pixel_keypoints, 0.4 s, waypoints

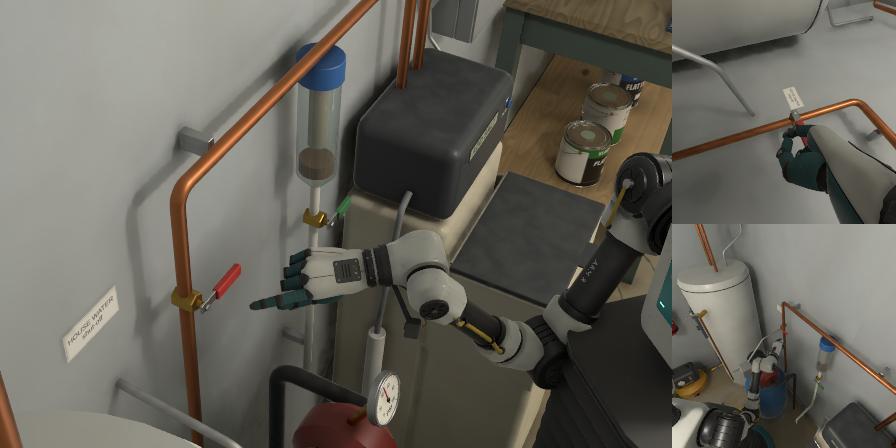R -82 110 1473, -77 24 59, -61 -3 -79, 0, tips 33 78 94, 29 110 121, 6 41 64, -10 38 59, -22 37 55. Camera 2138, 5 -73 -68

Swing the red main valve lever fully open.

R501581500445601500437601500t500500500i500499500m500500500r500500500l501500500
